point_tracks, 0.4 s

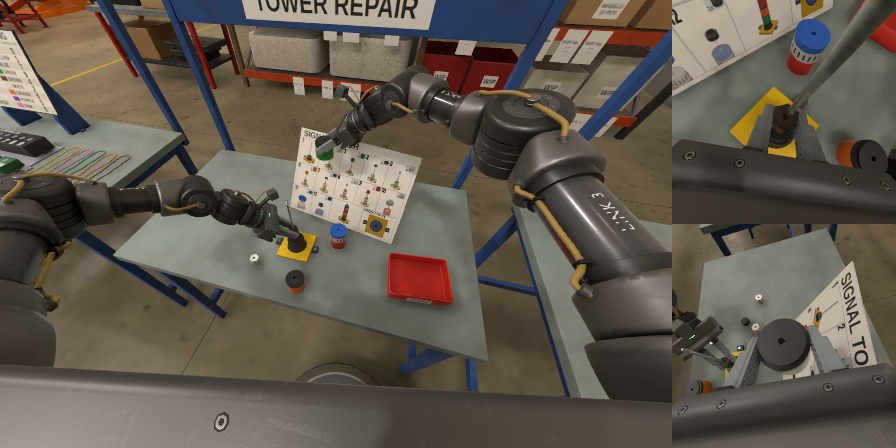R -37 -238 673, -74 24 63, 27 -76 60, 55. L -137 22 721, 66 32 68, 26 75 -60, 25. Base. Camera 666, 0 -62 -78
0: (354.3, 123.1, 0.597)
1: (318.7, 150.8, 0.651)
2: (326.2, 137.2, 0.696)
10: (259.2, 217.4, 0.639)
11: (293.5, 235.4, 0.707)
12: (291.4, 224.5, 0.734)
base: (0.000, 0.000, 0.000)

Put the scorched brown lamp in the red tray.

0: (354.4, 123.1, 0.597)
1: (319.3, 149.8, 0.653)
2: (325.9, 137.9, 0.692)
10: (251.2, 197.7, 0.578)
11: (288.9, 216.4, 0.653)
12: (288.0, 211.4, 0.665)
